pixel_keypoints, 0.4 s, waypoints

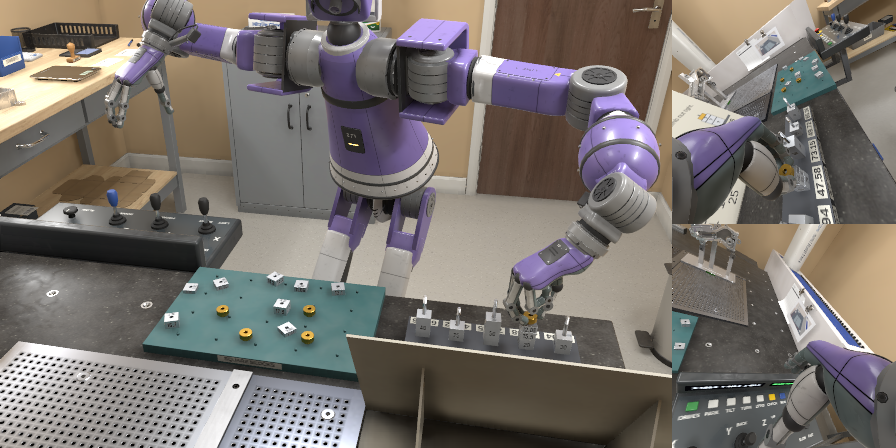R -403 -228 1295, 1 88 48, -73 33 -59, 96, tips 15 -12 123, 21 106 124, 4 106 125, -13 107 122. L 311 143 984, 2 88 48, 99 -9 13, 14, tips 16 -32 124, 24 -59 125, 7 -62 125, -10 -42 56. Camera 695, -1 -87 -48

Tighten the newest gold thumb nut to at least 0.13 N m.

R299251500 L704536496699634493685631501t498488496i499507498m500504498r500500501
